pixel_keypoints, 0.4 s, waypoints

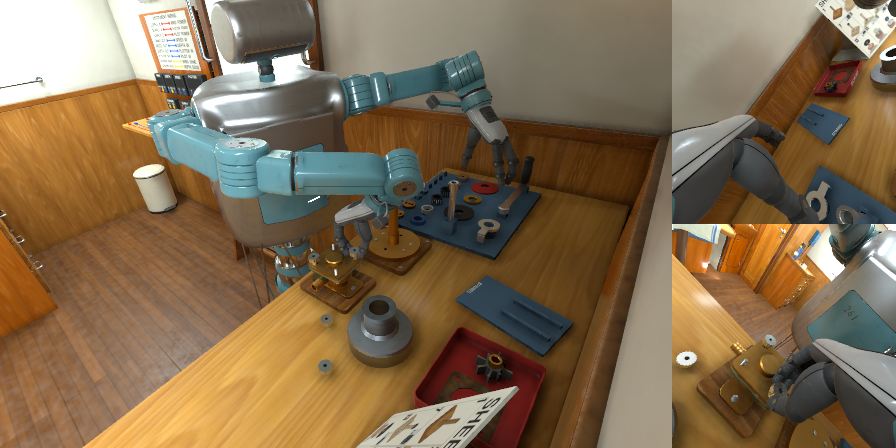R 40 58 755, 9 84 53, -81 -25 53, 16, tips 16 30 124, 24 60 125, 7 61 125. L 333 -121 777, 9 84 54, -43 -45 78, 96, tips 15 12 123, 24 -106 124, 6 -106 125. Base. Camera 1397, -9 -84 -54

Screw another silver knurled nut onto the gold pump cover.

R513466502518541502516533501t503530488i497485494m499485493 L654338499t500500500i500501500m500500500 B500500500
